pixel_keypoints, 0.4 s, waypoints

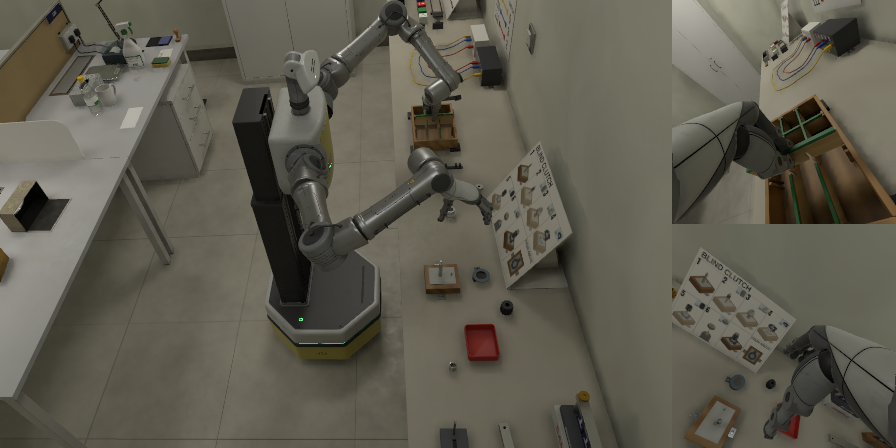R 357 -24 1499, 11 68 72, 99 -3 -12, 104, tips 9 -10 133, 25 112 135, 6 113 135, -11 113 131. L 404 -448 2217, 11 63 77, 9 76 -64, 1, tips 17 -40 135, 26 -55 136, 7 -59 135, -11 -46 60. Base. Camera 1445, -11 -68 -72

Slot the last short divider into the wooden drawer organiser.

R628439500m500500500 L596305505596343505595340502t501486495i499502498m500504498r500501500 B500500500
